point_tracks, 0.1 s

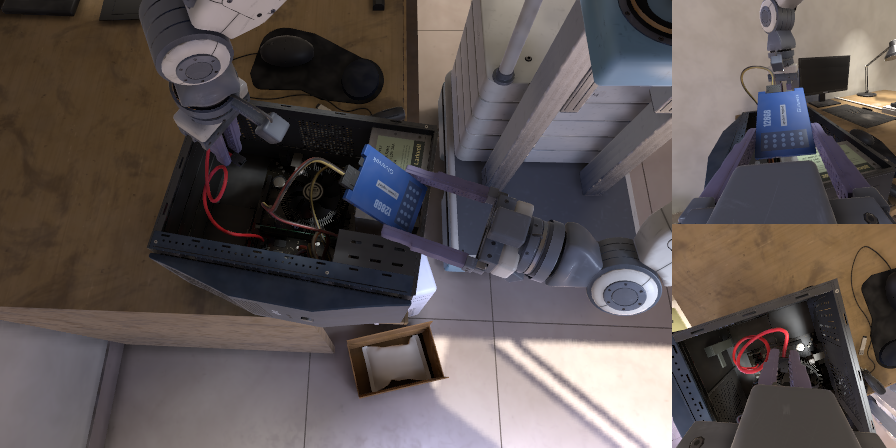R -147 -101 628, -8 25 96, 57 -78 25, 13. L 80 -25 538, -92 -33 20, 38 -88 28, 69. Camera 728, -5 -34 -94
0: (212.0, 106.2, 0.512)
1: (220.4, 158.8, 0.624)
2: (235.3, 141.0, 0.632)
10: (504.1, 236.4, 0.514)
11: (415.1, 169.9, 0.551)
12: (389.6, 235.7, 0.526)

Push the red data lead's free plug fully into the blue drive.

0: (233.5, 99.0, 0.466)
1: (242.0, 156.0, 0.579)
2: (249.7, 143.2, 0.584)
10: (503.9, 234.4, 0.498)
11: (409.9, 180.9, 0.555)
12: (388.8, 239.3, 0.532)
